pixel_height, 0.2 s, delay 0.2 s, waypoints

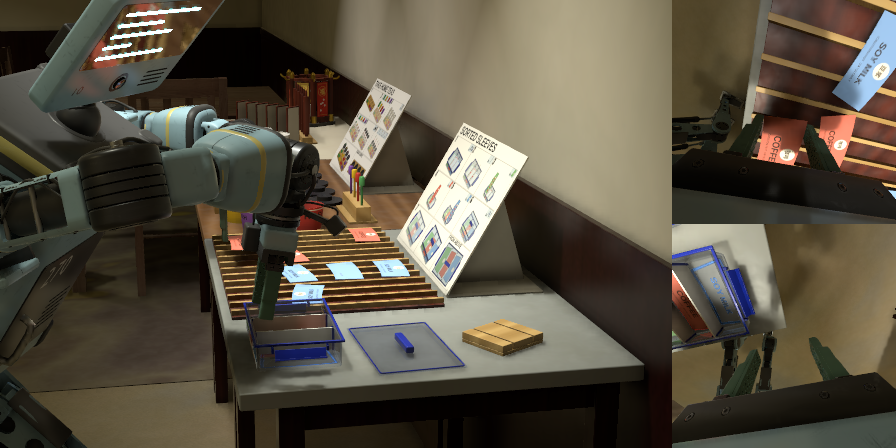R -108 489 1460, -18 98 -6, 19 -2 -98, 68. L -202 567 2147, 0 100 0, 98 0 20, 56. Base. Camera 625, 0 25 97, 100 0 0

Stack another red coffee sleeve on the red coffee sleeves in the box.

R263302136500500499500 L246224089502515499498 B500500500
